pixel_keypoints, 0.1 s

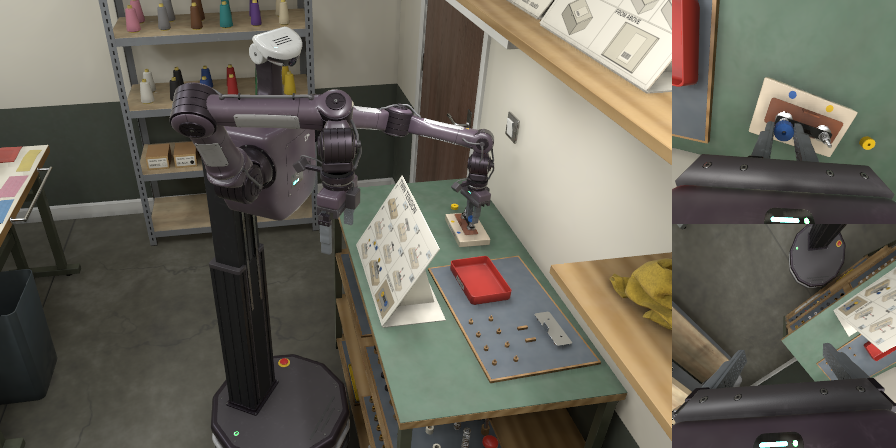R 4 20 1324, 1 84 55, 39 -51 77, 110. L 471 -22 2128, 1 84 55, -38 -51 77, 27. Base. Camera 1238, -1 -84 -55

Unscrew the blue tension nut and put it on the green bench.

R501440500 L638444500628484501641494499
